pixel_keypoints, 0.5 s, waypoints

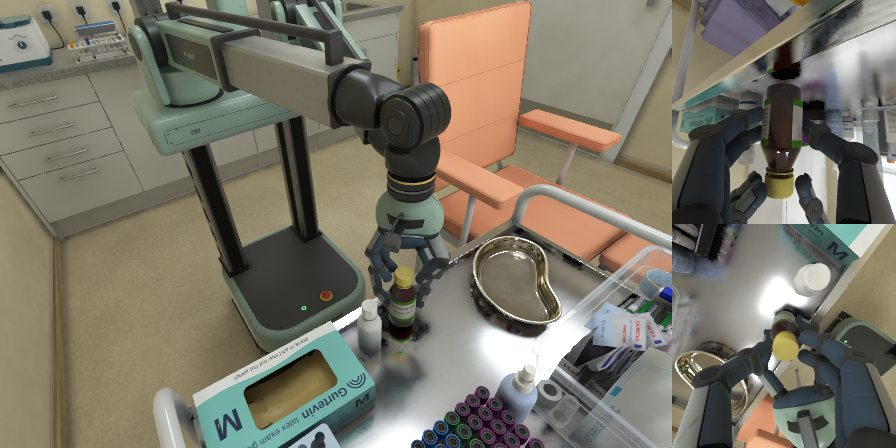R 106 74 540, 8 79 60, -92 -18 35, 32, tips 0 -25 145, 12 25 147, -12 23 147. L 112 122 582, -7 95 -30, 99 3 -14, 35, tips 0 25 145, 12 -27 146, -12 -27 146. Camera 1312, -6 -77 -63

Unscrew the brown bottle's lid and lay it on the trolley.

R572478503577575511560570495t500503500i500489500m500495500 L567504499579609502554607498t500473489i500522493m500523493
